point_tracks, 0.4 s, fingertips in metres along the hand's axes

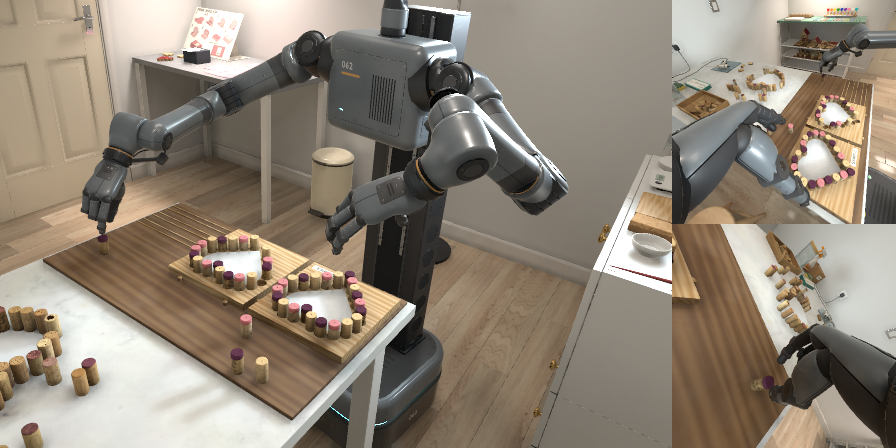R -533 -5 1175, -31 85 43, -10 42 -90, 21, tips 17 20 124, 26 72 125, 6 44 75, -13 40 67. L 53 2 838, -7 52 85, 98 -14 17, 96, tips 17 13 122, 29 -106 123, 6 -107 125, -18 -107 121. Base. Camera 675, 6 -88 -47
0: (109.5, 174.5, 1.123)
1: (107.9, 217.1, 1.193)
2: (98.8, 224.6, 1.156)
3 thumb: (0.017, 0.020, 0.124)
4 index: (0.026, 0.072, 0.125)
5 middle: (0.006, 0.044, 0.075)
6 ring: (-0.013, 0.040, 0.067)
10: (377.6, 181.2, 0.736)
11: (400.8, 219.4, 0.848)
12: (332.6, 229.5, 0.828)
13 thumb: (0.017, 0.013, 0.122)
14 index: (0.029, -0.106, 0.123)
15 middle: (0.006, -0.107, 0.125)
16 ring: (-0.018, -0.107, 0.121)
base: (0.000, 0.000, 0.000)

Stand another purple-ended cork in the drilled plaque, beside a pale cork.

0: (105.0, 181.1, 1.129)
1: (103.8, 222.7, 1.200)
2: (93.9, 230.2, 1.164)
5 middle: (0.006, 0.044, 0.074)
6 ring: (-0.013, 0.041, 0.066)
10: (377.7, 181.2, 0.736)
11: (400.9, 219.4, 0.848)
12: (332.7, 229.4, 0.828)
